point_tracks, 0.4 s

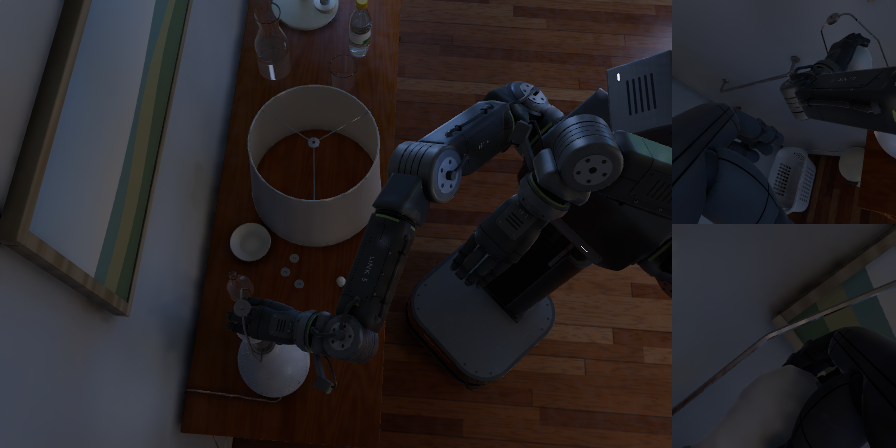R -139 175 1030, -42 8 90, -88 -26 -39, 61, tips 11 5 104, 18 79 105, 3 78 105, -11 73 102, -23 74 91. L 204 31 838, 0 36 93, 76 -61 23, 81, tips 13 10 103, 18 -89 104, 3 -89 105, -11 -90 102, -24 -88 86. Camera 1554, 1 -36 -93
0: (276.7, 331.6, 0.922)
1: (275.4, 330.5, 1.046)
2: (230.7, 321.2, 1.014)
3: (0.011, 0.005, 0.104)
4: (0.018, 0.079, 0.105)
5: (0.003, 0.078, 0.105)
6: (-0.011, 0.073, 0.102)
7: (-0.023, 0.074, 0.091)
10: (505.3, 213.1, 0.726)
11: (507.4, 223.2, 0.850)
12: (456.5, 267.8, 0.827)
13: (0.013, 0.010, 0.103)
14: (0.018, -0.089, 0.104)
15: (0.003, -0.089, 0.105)
16: (-0.011, -0.090, 0.102)
17: (-0.024, -0.088, 0.086)

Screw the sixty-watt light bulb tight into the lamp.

0: (277.2, 332.0, 0.921)
1: (277.4, 331.1, 1.047)
2: (229.2, 321.0, 1.013)
3: (0.012, -0.001, 0.104)
4: (0.018, 0.080, 0.106)
5: (0.003, 0.080, 0.105)
6: (-0.011, 0.080, 0.102)
7: (-0.023, 0.081, 0.089)
10: (506.6, 213.5, 0.726)
11: (508.3, 223.6, 0.850)
12: (457.4, 268.2, 0.826)
